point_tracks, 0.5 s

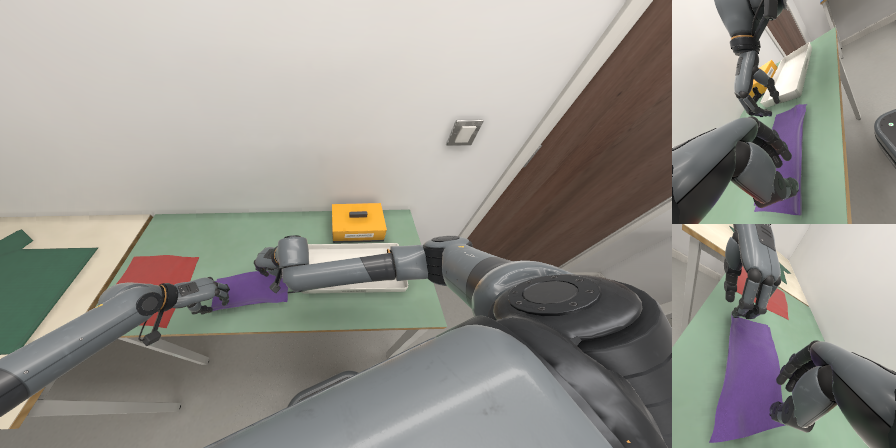R -205 162 726, 1 61 79, -90 -35 28, 25, tips 17 26 124, 25 68 124, 6 68 124, -13 40 67. L -356 238 662, -1 61 79, -77 50 -39, 25, tips 17 -26 124, 25 -68 124, 6 -68 125, -13 -40 67. Base. Camera 739, 0 -63 -78
0: (262.1, 254.3, 0.631)
1: (277.6, 275.8, 0.720)
2: (266.2, 270.1, 0.732)
3: (0.017, 0.026, 0.124)
4: (0.025, 0.068, 0.124)
5: (0.006, 0.068, 0.124)
6: (-0.013, 0.040, 0.067)
10: (195.0, 288.3, 0.567)
11: (207.2, 308.6, 0.653)
12: (222.1, 298.8, 0.671)
13: (0.017, -0.026, 0.124)
14: (0.025, -0.068, 0.124)
15: (0.006, -0.068, 0.125)
16: (-0.013, -0.040, 0.067)
base: (0.000, 0.000, 0.000)

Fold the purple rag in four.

0: (251.8, 251.2, 0.654)
1: (269.0, 270.9, 0.746)
2: (255.9, 270.0, 0.749)
3: (0.017, 0.026, 0.123)
6: (-0.013, 0.040, 0.066)
10: (213.2, 285.3, 0.586)
11: (221.8, 304.0, 0.675)
12: (237.4, 299.5, 0.683)
